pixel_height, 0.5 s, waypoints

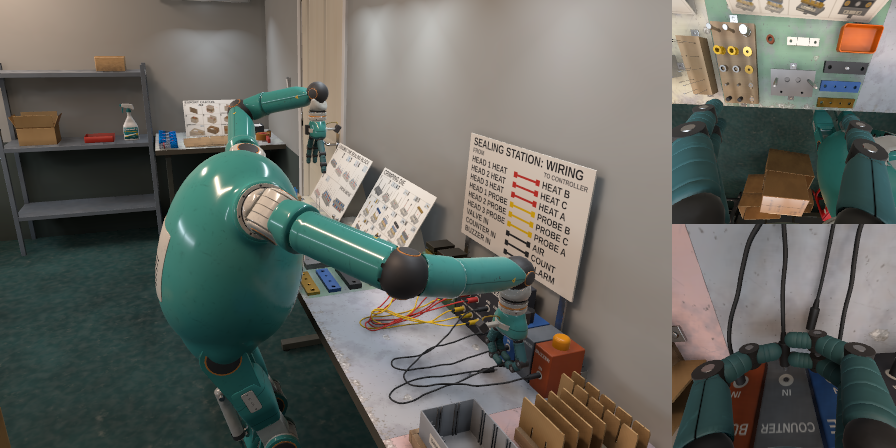R 393 692 976, 3 100 1, -31 0 95, 4, tips 0 -11 129, 12 9 131, -12 11 131. L -58 397 1692, 0 100 0, 31 0 -95, 126, tips 0 75 145, 12 -74 147, -12 -74 147. Base. Camera 733, 0 34 94, 100 -1 0

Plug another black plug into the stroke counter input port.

R507365040500500499496t500517488i500485490m500485491 L316163336 B500500500
